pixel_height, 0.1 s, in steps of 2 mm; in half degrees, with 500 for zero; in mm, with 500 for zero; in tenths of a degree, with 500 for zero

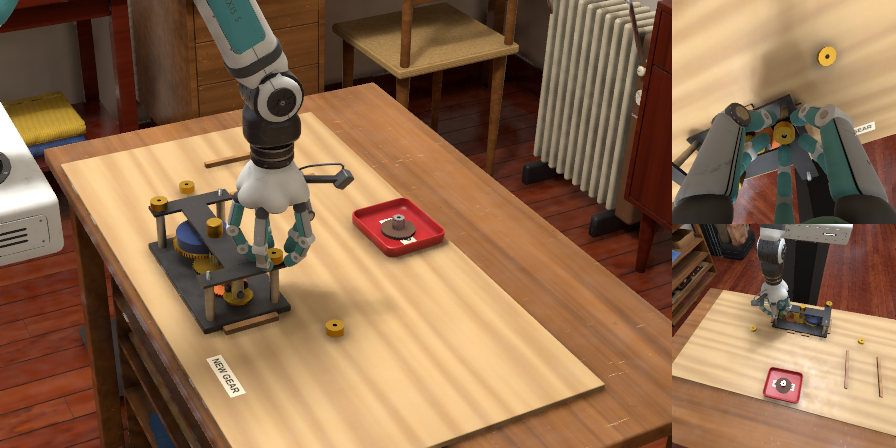R -78 879 1339, 0 100 0, -78 0 -62, 39, tips 0 -27 147, 25 -9 146, 16 23 146, -16 23 147, -25 -9 146. Base. Camera 1748, 1 53 85, 100 -1 0

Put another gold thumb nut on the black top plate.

R272241442500479500499t500500500i501500501m500499500r499499500l500500500 B500500500
